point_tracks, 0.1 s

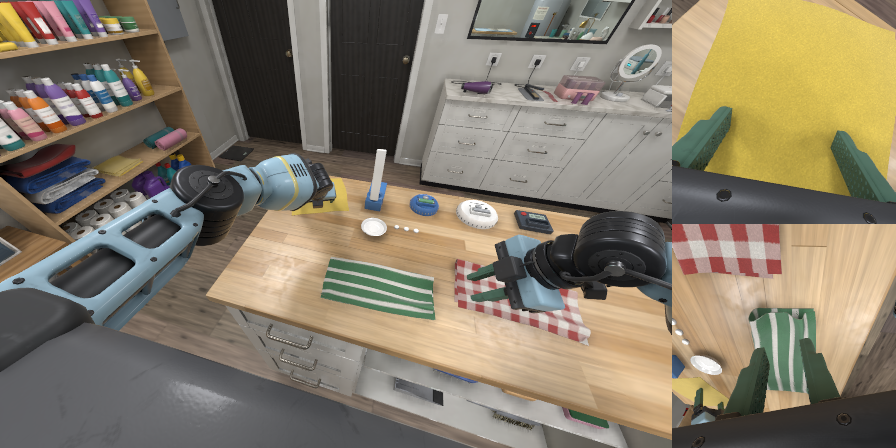R 276 123 460, -31 45 84, -9 86 -50, 30. L -68 -81 826, -8 16 98, 99 -10 10, 93. Base. Head 15 45. Camera 1394, 0 -71 -71
0: (540.5, 268.1, 0.360)
1: (473.9, 273.6, 0.473)
2: (479.2, 299.1, 0.448)
10: (315.6, 189.6, 0.708)
11: (331.6, 198.2, 0.832)
12: (299.3, 201.3, 0.820)
base: (0.000, 0.000, 0.000)
head: (0.260, 0.785)

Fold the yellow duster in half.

0: (540.6, 268.0, 0.360)
1: (474.0, 273.5, 0.473)
2: (479.3, 299.1, 0.448)
10: (315.6, 190.6, 0.709)
11: (331.6, 199.0, 0.833)
12: (299.3, 202.1, 0.822)
